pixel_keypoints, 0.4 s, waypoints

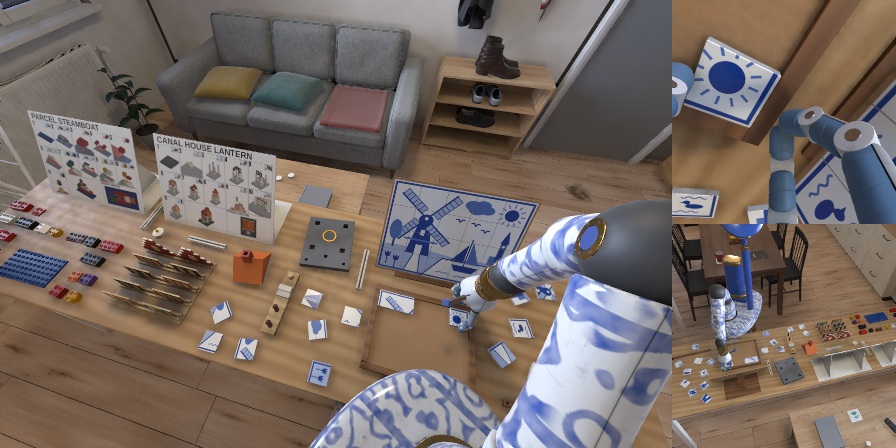R 359 221 767, 4 47 88, 24 -86 44, 41, tips 0 -73 146, 5 2 145, -7 2 147. Base. Head 45 54. Camera 789, 0 -59 -81

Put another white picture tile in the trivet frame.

R644601495625629500625606491t500504500i496499498m504499498 B500500500 E499500
